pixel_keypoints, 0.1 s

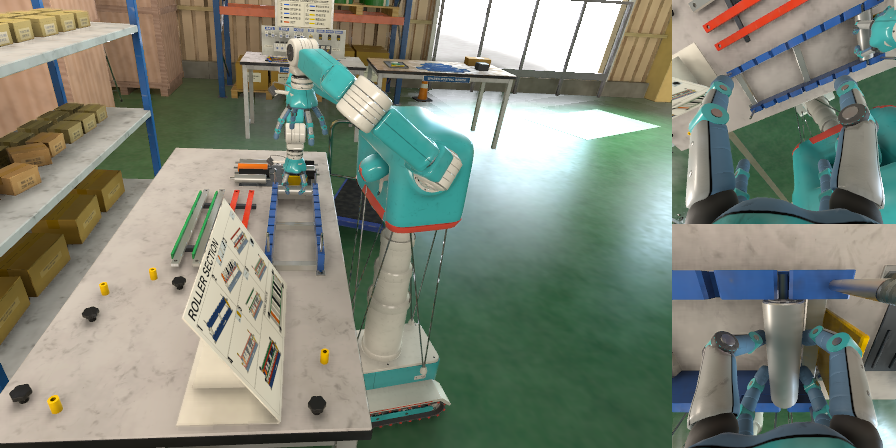R -155 -129 1586, -7 87 49, 65 -34 68, 50, tips 0 -32 123, 31 0 123, 0 31 123, -31 0 123. L -98 -255 1205, -6 87 50, -43 -47 77, 126, tips 0 73 123, 73 0 123, 0 -73 123, -73 0 123. Base. Camera 1586, 6 -87 -49

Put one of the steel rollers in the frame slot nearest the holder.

R458401501452451504463444498t500505498i492499497m500491498r508499497 L465299500 B500500500
